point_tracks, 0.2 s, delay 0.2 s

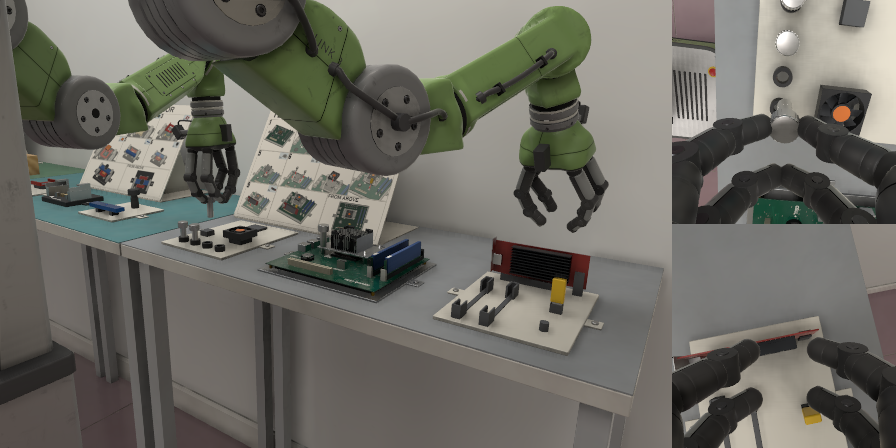R 334 -16 762, 29 80 52, 71 18 -68, 30, tips 18 -23 147, 18 23 147, -18 23 147, -18 -23 147. L -231 -55 990, 5 97 22, 50 -22 84, 14, tips 18 15 146, 18 -15 146, -18 -7 146, -18 4 146. Base. Camera 1192, 1 -97 -25
0: (554.9, 140.4, 0.700)
1: (544.0, 209.4, 0.779)
2: (577.6, 215.1, 0.745)
3: (0.018, -0.023, 0.147)
4: (0.018, 0.023, 0.147)
5: (-0.018, 0.023, 0.147)
6: (-0.018, -0.023, 0.147)
10: (208.8, 131.4, 0.963)
11: (221.3, 193.1, 1.004)
12: (209.1, 196.1, 0.976)
13: (0.018, 0.015, 0.146)
14: (0.018, -0.015, 0.146)
15: (-0.018, -0.007, 0.146)
16: (-0.018, 0.004, 0.146)
base: (0.000, 0.000, 0.000)

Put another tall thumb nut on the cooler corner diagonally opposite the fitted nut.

0: (555.1, 140.7, 0.700)
1: (544.1, 209.6, 0.779)
2: (577.9, 215.3, 0.745)
3: (0.018, -0.023, 0.146)
4: (0.018, 0.024, 0.147)
5: (-0.018, 0.024, 0.147)
6: (-0.018, -0.024, 0.147)
10: (261.5, 125.1, 0.942)
11: (267.3, 188.2, 0.984)
12: (268.1, 190.2, 0.965)
13: (0.018, -0.001, 0.139)
14: (0.018, 0.009, 0.135)
15: (-0.018, 0.015, 0.133)
16: (-0.018, -0.020, 0.133)
